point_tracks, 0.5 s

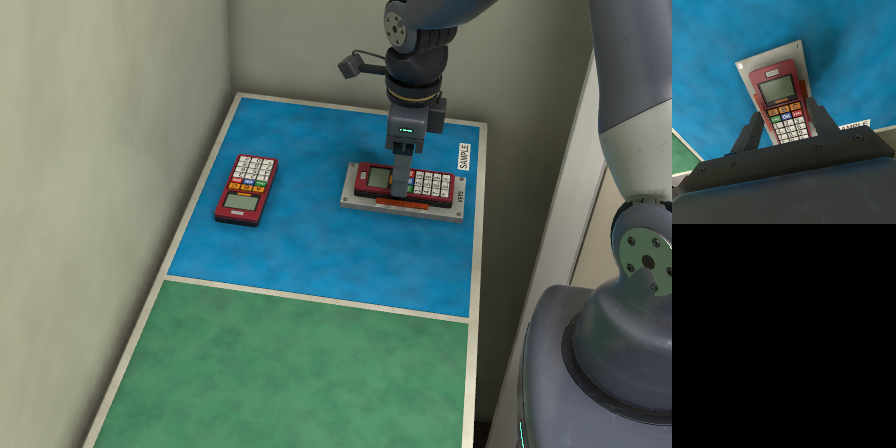R 88 -71 1189, -5 74 67, 15 -66 74, 63. Base. Camera 772, 5 -75 -66
0: (410.4, 94.2, 1.109)
1: (398.1, 189.1, 1.159)
2: (404.2, 150.9, 1.220)
base: (0.000, 0.000, 0.000)

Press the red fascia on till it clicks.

0: (411.4, 94.0, 1.109)
1: (399.5, 185.9, 1.163)
2: (404.6, 153.6, 1.215)
